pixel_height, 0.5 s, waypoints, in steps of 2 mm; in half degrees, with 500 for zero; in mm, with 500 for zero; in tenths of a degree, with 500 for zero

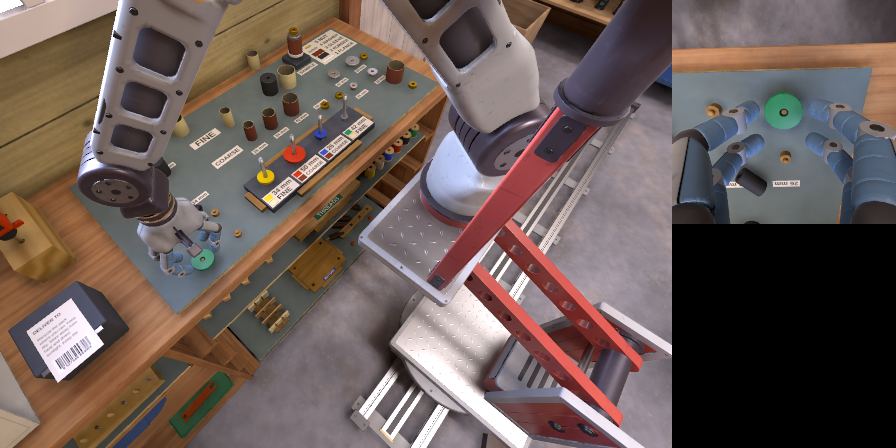R -269 559 255, 0 100 0, -67 0 -74, 43, tips 18 -30 147, 18 30 146, -18 29 147, -18 -28 146. Base. Camera 1444, 1 87 49, 100 -1 0

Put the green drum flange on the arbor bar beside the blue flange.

R201257427500500500499t500500500i500501500m500500500r500500500 B500500500
